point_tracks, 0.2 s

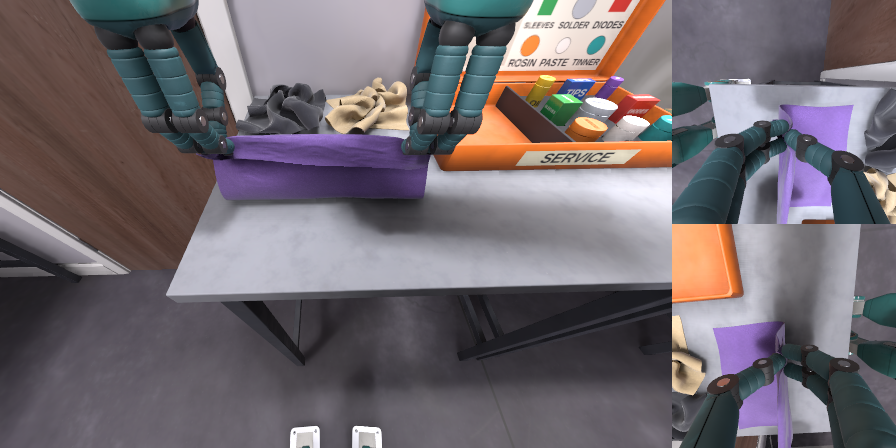R 84 -85 222, 0 61 79, 0 79 -61, 0, tips 0 -7 144, 12 6 143, -12 7 144. L -123 -85 225, 0 61 79, 1 -79 61, 0, tips 0 9 144, 12 -3 145, -12 -4 145. Base. Head 0 52. Camera 214, 0 -61 -79
0: (483.7, -56.0, 0.127)
1: (417.5, 131.9, 0.228)
2: (422.0, 143.2, 0.216)
3: (0.000, -0.007, 0.144)
4: (0.012, 0.006, 0.143)
5: (-0.012, 0.007, 0.144)
10: (123.6, -50.1, 0.130)
11: (216.0, 132.7, 0.231)
12: (209.2, 143.8, 0.219)
13: (0.000, 0.009, 0.144)
14: (0.012, -0.003, 0.145)
15: (-0.012, -0.004, 0.145)
base: (0.000, 0.000, 0.000)
head: (-0.001, 0.909)

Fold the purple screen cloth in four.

0: (477.5, -49.6, 0.133)
1: (416.1, 130.2, 0.235)
2: (420.5, 141.2, 0.222)
3: (0.000, 0.003, 0.139)
4: (0.012, -0.003, 0.139)
5: (-0.012, -0.002, 0.139)
10: (133.5, -42.8, 0.137)
11: (219.2, 132.1, 0.238)
12: (212.8, 142.8, 0.225)
13: (0.000, -0.007, 0.135)
14: (0.012, 0.008, 0.139)
15: (-0.012, 0.009, 0.139)
